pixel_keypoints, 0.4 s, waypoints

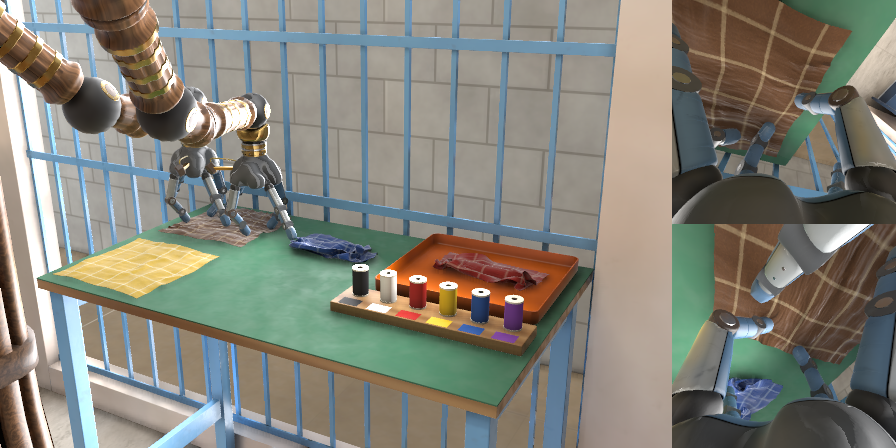R -187 4 1877, 2 94 33, 80 -22 56, 48, tips 0 -35 178, 144 0 159, 0 33 178, -146 0 158. L -351 -27 1977, 2 94 33, -80 21 -57, 49, tips 0 35 178, 145 0 159, 0 -34 178, -146 0 158. Base. Camera 618, -2 -94 -33

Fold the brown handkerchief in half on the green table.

R420430500409507499435495501t500499501i502500498m500504502r500500500 L359415500350488499376477501t500503502i501500499m500497502r499500500 B500500500
